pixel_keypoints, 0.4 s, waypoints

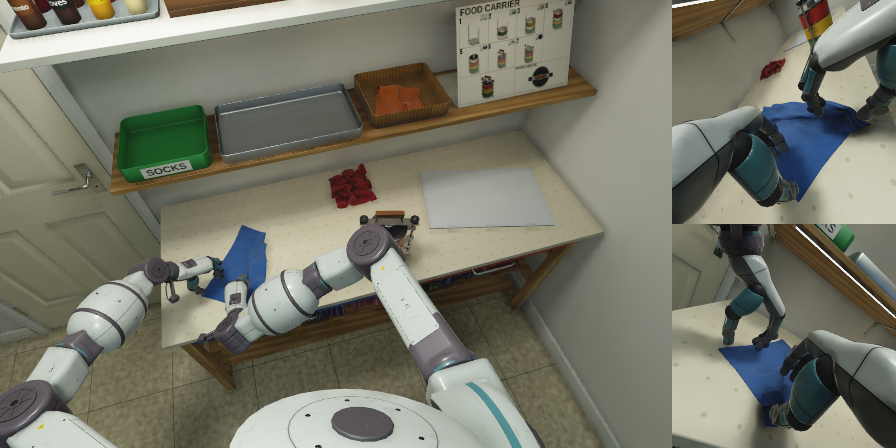R -313 250 1285, -2 28 96, -13 -95 27, 52, tips 21 22 153, 30 94 154, 6 94 154. L -435 202 1336, 5 56 83, -65 65 -39, 52, tips 21 -22 153, 30 -94 155, 6 -94 155. Base. Camera 2036, -2 -58 -81

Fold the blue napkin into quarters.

R399607510407627511407599508t500500500m500500500 L364565511367601509385576511t500500500m500500500 B500500500
